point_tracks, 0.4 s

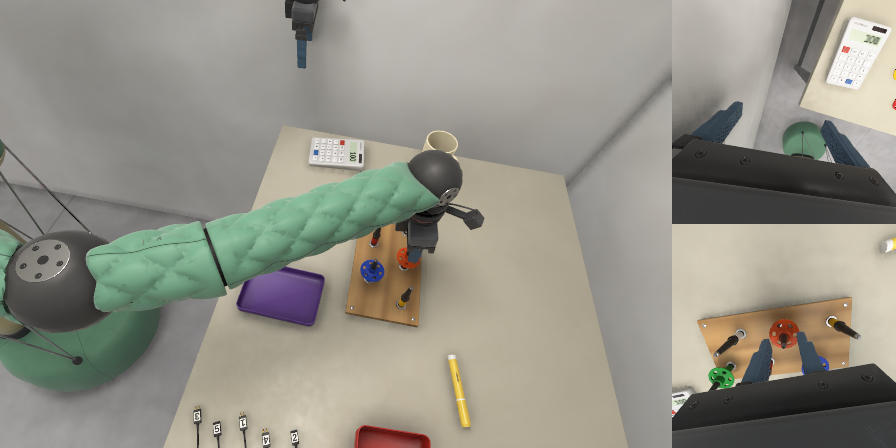R 156 47 743, 3 56 83, -9 83 -56, 36. L -77 -436 919, -8 55 83, -8 83 -56, 110. Camera 728, 8 -55 -83
0: (422.3, 211.1, 0.644)
1: (412.1, 234.5, 0.759)
2: (412.9, 258.4, 0.728)
10: (304.8, -3.5, 0.819)
11: (300.6, 63.0, 0.883)
12: (307.4, 33.5, 0.955)

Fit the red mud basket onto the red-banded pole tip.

0: (393.3, 180.8, 0.627)
1: (386.2, 209.0, 0.742)
2: (385.9, 232.4, 0.712)
10: (304.6, -3.8, 0.819)
11: (300.3, 62.7, 0.883)
12: (307.1, 33.2, 0.955)
